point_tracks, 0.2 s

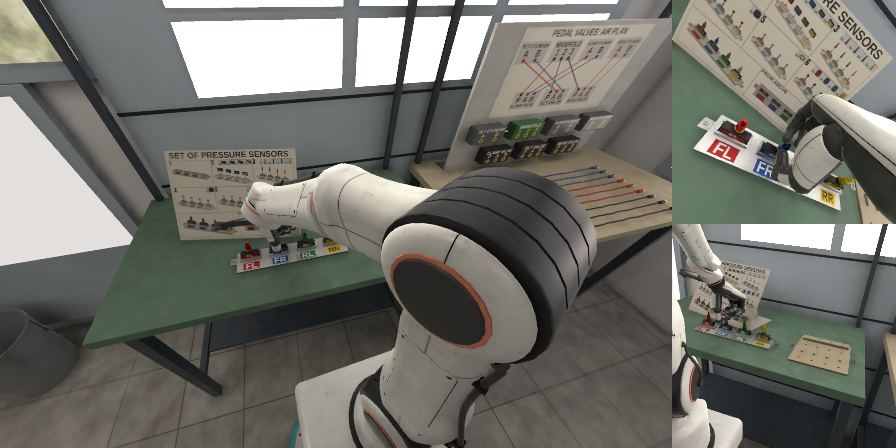R -185 59 764, 0 72 69, -17 -68 71, 6, tips 24 47 154, 25 86 156, 9 61 105, -14 57 94, -30 55 84. Base. Camera 1492, 0 -72 -70
0: (269.9, 213.4, 0.682)
1: (277.1, 244.6, 0.755)
2: (277.1, 238.7, 0.774)
3: (0.024, 0.047, 0.154)
4: (0.025, 0.086, 0.156)
5: (0.009, 0.061, 0.105)
6: (-0.014, 0.057, 0.094)
7: (-0.030, 0.055, 0.084)
base: (0.000, 0.000, 0.000)

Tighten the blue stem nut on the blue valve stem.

0: (270.0, 213.2, 0.681)
1: (277.5, 244.0, 0.755)
2: (276.3, 238.3, 0.773)
3: (0.025, 0.047, 0.154)
6: (-0.014, 0.057, 0.093)
7: (-0.031, 0.056, 0.084)
